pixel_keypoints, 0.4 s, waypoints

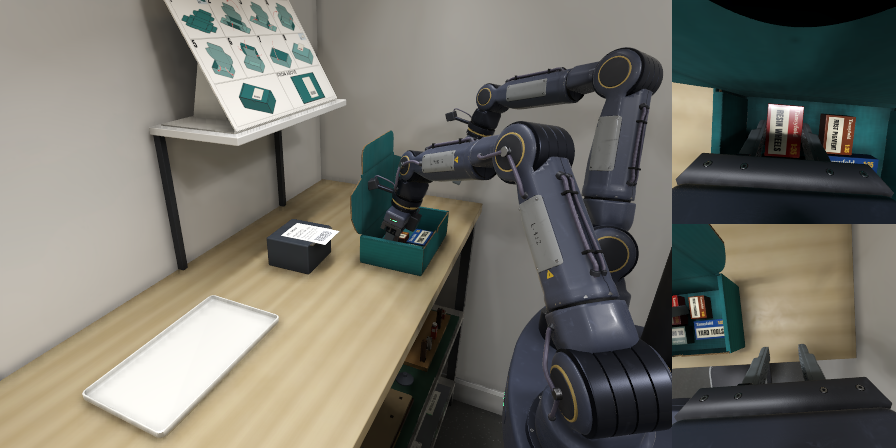R 341 -128 1224, -26 84 47, 45 -33 83, 41. L 128 58 1085, -24 82 52, 45 -38 81, 47. Base. Camera 528, -1 -91 -42

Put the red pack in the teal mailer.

R639369500 L566473500556525504545545496 B500500500
